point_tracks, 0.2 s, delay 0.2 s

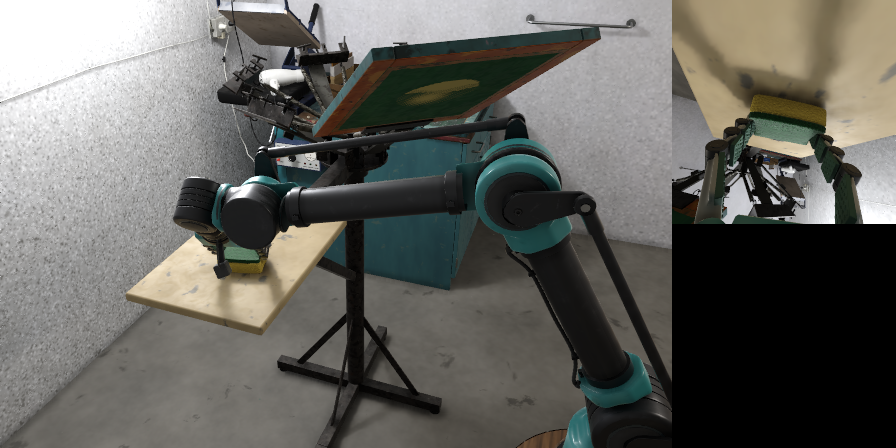R -191 57 1188, 12 34 93, -99 -6 15, 78. Camera 667, -2 -87 -50
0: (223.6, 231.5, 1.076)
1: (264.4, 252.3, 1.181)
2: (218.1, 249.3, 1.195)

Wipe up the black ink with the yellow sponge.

0: (228.1, 225.2, 1.101)
1: (267.4, 246.3, 1.206)
2: (222.7, 243.4, 1.220)
